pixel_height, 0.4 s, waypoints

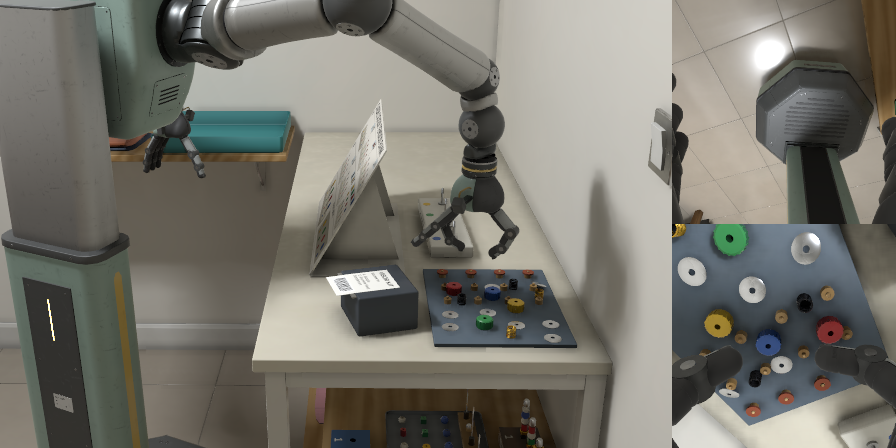R 242 602 1368, 0 100 0, -89 0 45, 43, tips 0 -35 133, 23 103 129, 0 26 131, -23 103 129. L -408 645 2006, 0 100 0, 90 0 -44, 126, tips 0 76 145, 23 -74 147, 0 -74 147, -23 -74 147. Base. Camera 721, 0 37 93, 100 1 0

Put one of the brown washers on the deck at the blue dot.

R472250100500506499490t500501500i500499499m500494499r500499499 L175167075500500500500 B500500500
